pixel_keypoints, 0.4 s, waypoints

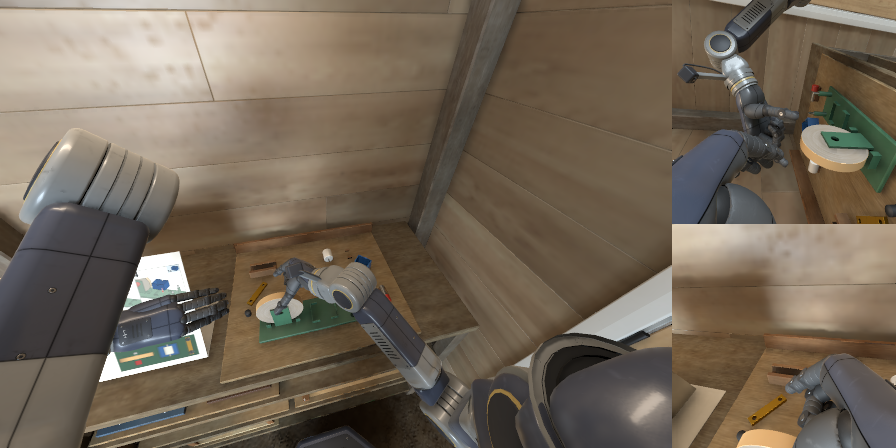R -145 162 557, -68 63 38, -22 -66 71, 63, tips 15 -7 124, 15 97 126, 6 44 75, -10 40 66, -21 39 60. L -295 190 477, 9 6 99, -98 18 8, 96, tips 15 12 123, 21 -106 124, 4 -106 125, -13 -107 122, -28 -104 102. Base. Camera 1513, 0 -75 -66

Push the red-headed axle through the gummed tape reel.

R486548497463606537457577489t500521500i500483500m500500500r500500500l499500499 L309668500 B500500500
